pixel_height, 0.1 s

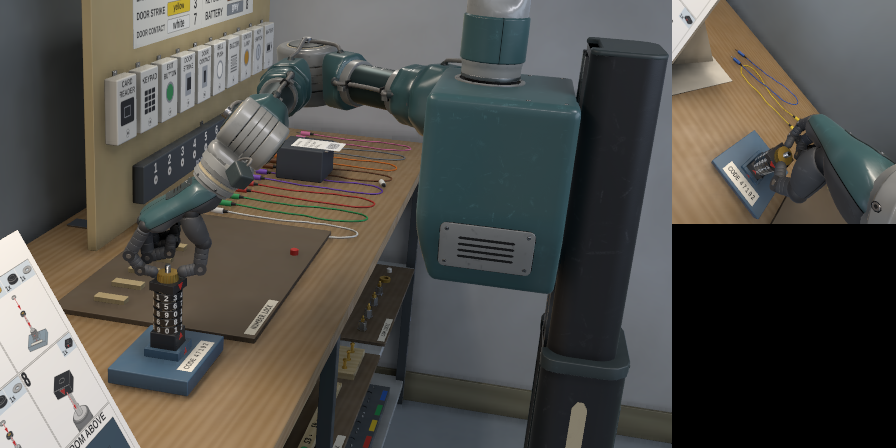R -190 477 1136, 0 100 0, -99 0 -13, 12, tips 19 28 106, 18 66 107, 6 44 67, -10 40 59, -21 40 54. Base. Camera 605, 2 32 95, 100 -6 0

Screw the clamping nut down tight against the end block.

R167281125500492500488t501523489i504479489m500500497r500501498l500500499 B500500500
